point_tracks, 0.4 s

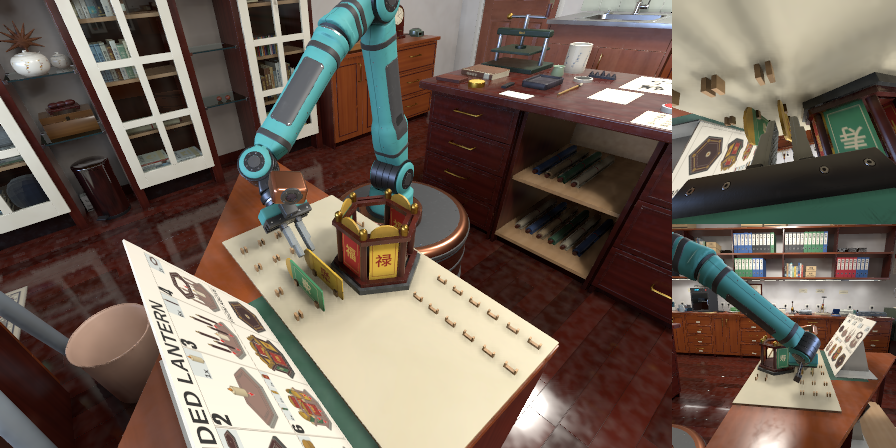R -70 57 764, 50 86 -13, 80 -39 46, 18. Base. Camera 546, -5 -81 -58
0: (279.0, 203.3, 0.780)
1: (297.0, 251.7, 0.756)
2: (311.0, 244.6, 0.773)
base: (0.000, 0.000, 0.000)

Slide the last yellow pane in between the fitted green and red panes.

0: (280.3, 209.1, 0.790)
1: (297.8, 257.1, 0.765)
2: (311.7, 250.1, 0.782)
